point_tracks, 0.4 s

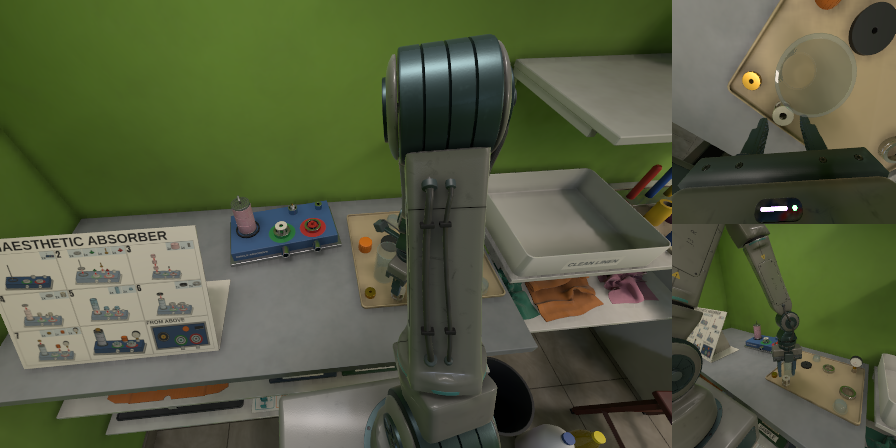R 163 146 766, 0 68 73, 64 -56 53, 45. Base. Camera 723, 0 -68 -73
0: (409.4, 252.2, 0.678)
1: (393.7, 290.9, 0.749)
2: (407.4, 273.5, 0.783)
base: (0.000, 0.000, 0.000)

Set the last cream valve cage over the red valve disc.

0: (408.7, 253.8, 0.682)
1: (393.1, 292.1, 0.753)
2: (406.8, 274.6, 0.787)
